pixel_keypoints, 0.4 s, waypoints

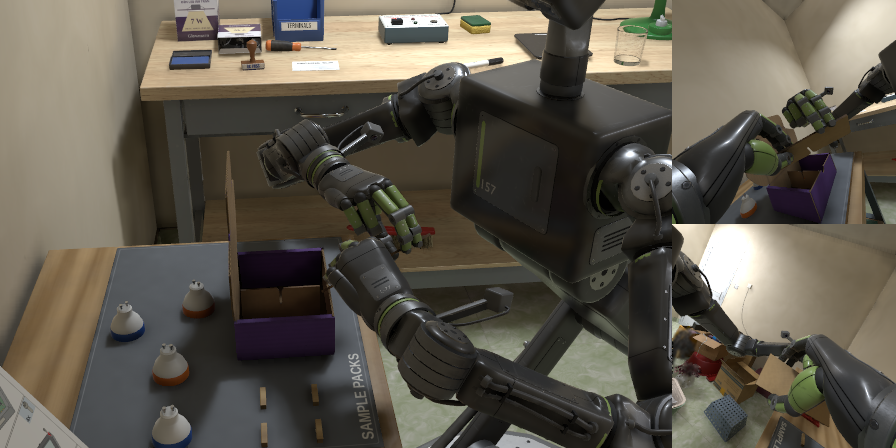R 85 29 1064, 47 88 -8, 28 -23 -93, 51, tips 15 14 124, 24 79 126, 6 79 125, -10 42 56, -22 41 51. L 31 62 1020, -21 11 97, 45 89 0, 0, tips 15 -41 124, 24 -55 125, 7 -55 125, -10 -40 64, -21 -39 58. Base. Camera 754, 0 -87 -50

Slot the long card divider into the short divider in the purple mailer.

R520413500554539502573521498t500498500i500502500m500502500r500500500l500500500 L548563500t502482493i498509497m499508496r500500495l501500497 B500500500
